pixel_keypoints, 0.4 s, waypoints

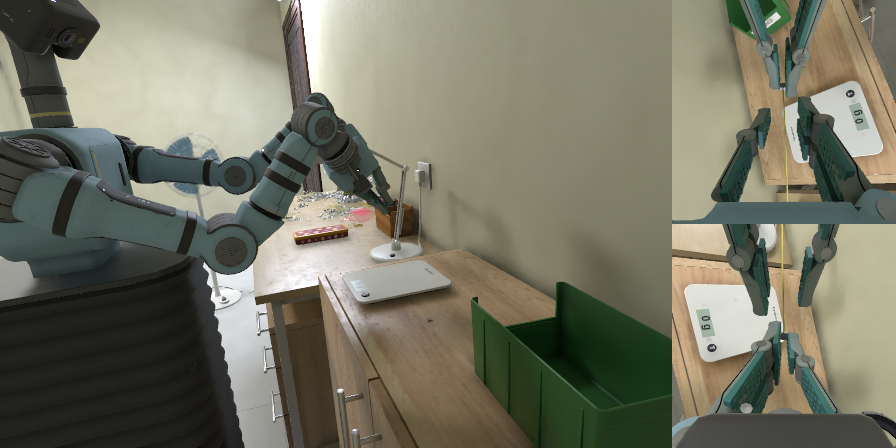R 93 -48 787, 56 50 67, 78 -60 -20, 6. L 84 -77 838, 54 80 -26, -78 59 22, 30. Camera 1195, -11 -96 -26

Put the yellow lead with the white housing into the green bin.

R530430412559489419568482415 L490358510510430512528408512
